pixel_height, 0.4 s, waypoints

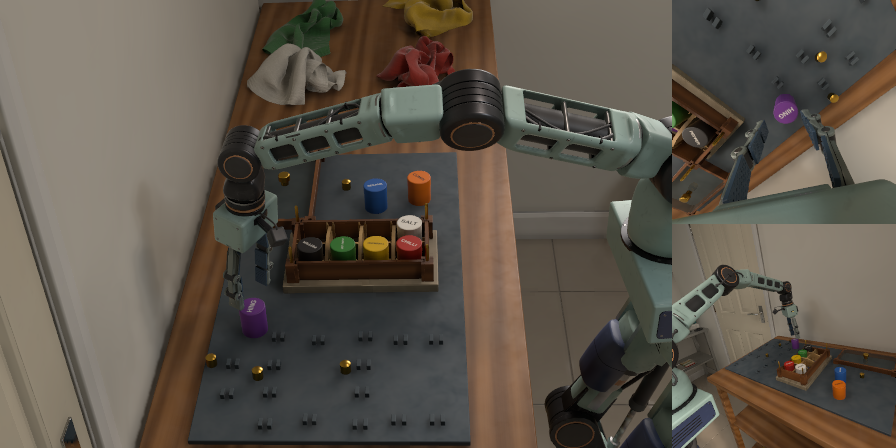R -224 1153 1362, -8 99 7, -56 1 -83, 60. Base. Camera 1261, -4 60 80, 100 7 0

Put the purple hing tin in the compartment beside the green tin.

R246287105499500501499 B500500500
